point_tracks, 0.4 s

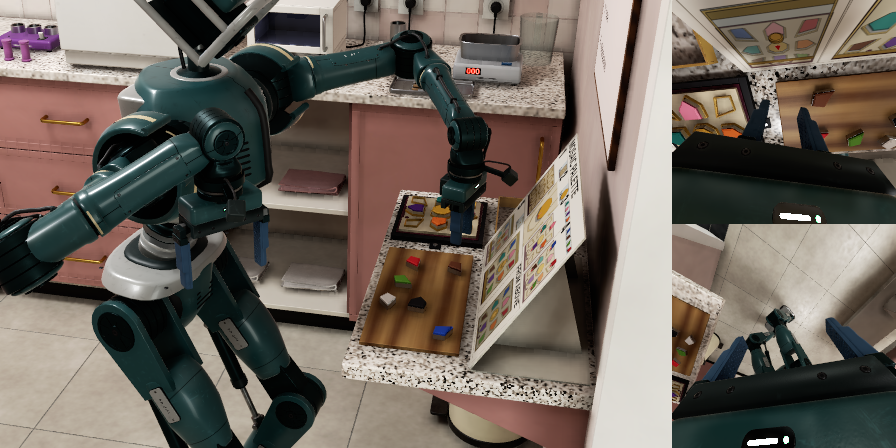R -163 63 1321, -1 89 46, -83 25 -50, 110. L 245 17 1773, 0 88 47, -51 41 -76, 40. Base. Camera 896, 0 -89 -46
0: (219.2, 192.4, 1.266)
1: (262.0, 254.5, 1.354)
2: (182.7, 279.2, 1.289)
10: (464.2, 176.2, 1.717)
11: (454.1, 238.1, 1.751)
12: (466.4, 225.5, 1.796)
base: (0.000, 0.000, 0.000)

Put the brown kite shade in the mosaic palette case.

0: (219.1, 192.4, 1.265)
1: (261.9, 254.5, 1.354)
2: (182.5, 279.3, 1.289)
10: (461.7, 194.1, 1.671)
11: (449.4, 256.8, 1.706)
12: (465.7, 244.5, 1.748)
